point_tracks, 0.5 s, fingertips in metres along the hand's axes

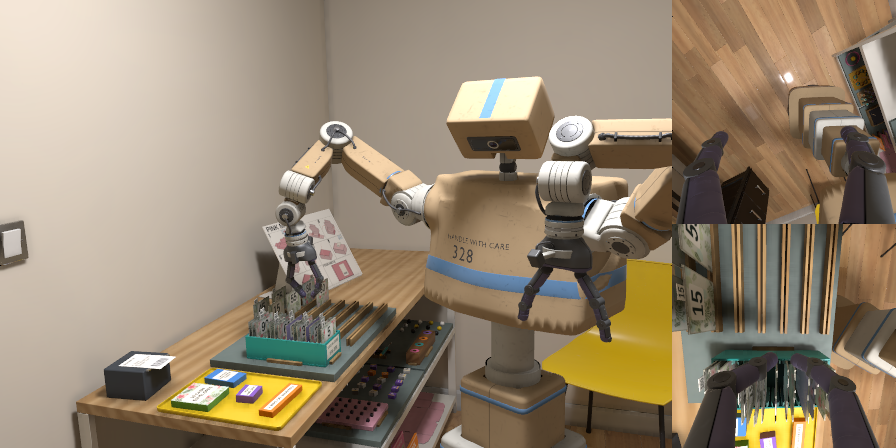R -77 188 1719, 18 94 29, 92 -5 -39, 14, tips 0 -15 146, 0 15 146. L 376 164 1043, 5 98 18, -64 -11 76, 126, tips 0 75 146, 0 -74 147. Base. Camera 659, -5 -98 -18
0: (298.3, 251.1, 1.684)
1: (301.2, 291.8, 1.726)
2: (312.4, 291.7, 1.712)
3 thumb: (0.000, -0.015, 0.146)
4 index: (0.000, 0.015, 0.146)
10: (562.7, 251.2, 1.021)
11: (523.1, 312.2, 1.098)
12: (604.0, 332.2, 0.987)
13 thumb: (0.000, 0.075, 0.146)
14 index: (0.000, -0.074, 0.147)
base: (0.000, 0.000, 0.000)

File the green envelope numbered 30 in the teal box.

0: (303.8, 241.9, 1.803)
1: (306.4, 280.0, 1.846)
2: (317.0, 279.9, 1.833)
10: (562.3, 251.1, 1.021)
11: (522.8, 312.1, 1.098)
12: (603.7, 332.1, 0.987)
